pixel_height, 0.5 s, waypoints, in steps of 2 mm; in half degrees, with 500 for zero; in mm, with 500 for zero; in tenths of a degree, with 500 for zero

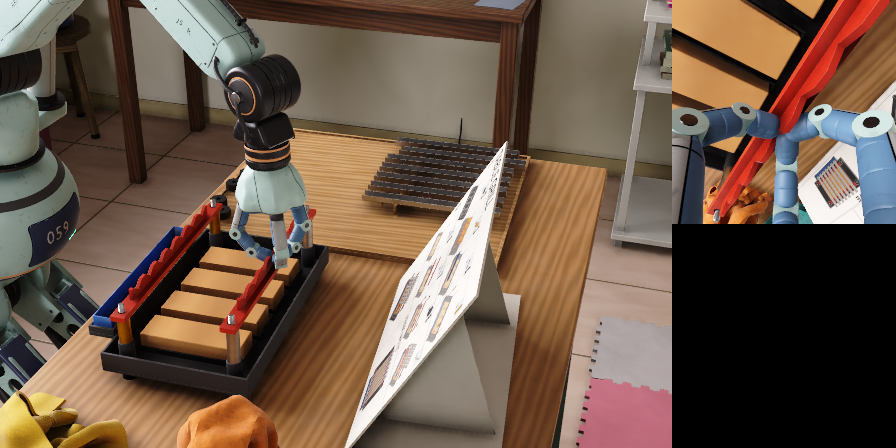R -87 691 1141, 4 100 -4, 96 -5 -29, 1, tips 0 -11 132, 7 5 131, -4 5 131. Base. Camera 1585, 0 48 87, 100 1 0

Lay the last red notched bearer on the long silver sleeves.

R275257450500500500510t500494501i505503501m494503501
